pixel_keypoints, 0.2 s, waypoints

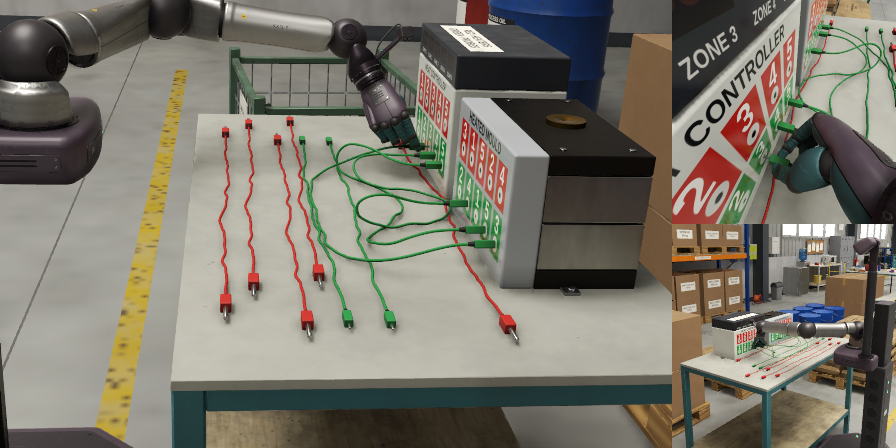R 151 -156 1882, 49 71 51, 14 51 -85, 0, tips 16 37 124, 16 59 125, 6 45 62, -10 43 56, -22 42 51. Base. Camera 574, 5 -93 -36

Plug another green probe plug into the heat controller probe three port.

R550305501578373502581382499t503525489i505474488m500500501r500500500l500500500 B500500500
